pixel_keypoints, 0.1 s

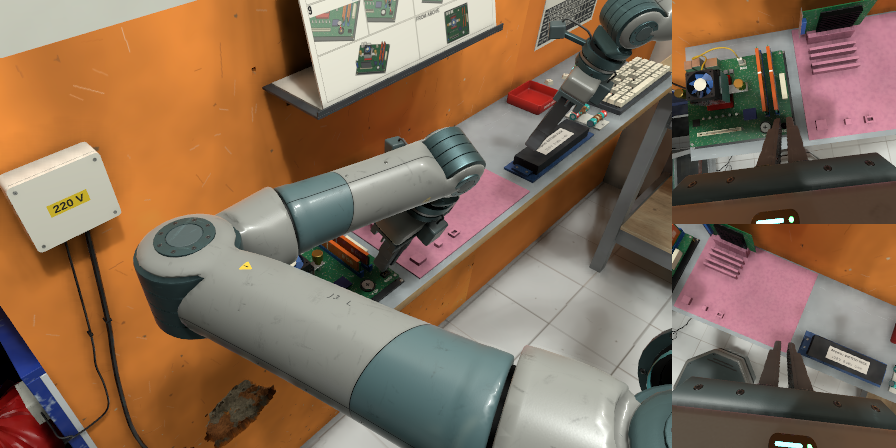R 375 -158 999, -27 59 76, 53 -57 63, 12. L 83 58 879, -23 52 82, 73 -46 50, 10. Base. Camera 1533, -2 -75 -66

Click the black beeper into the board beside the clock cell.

R736299500695379500700367500 L573496503553548500544557505 B500500500
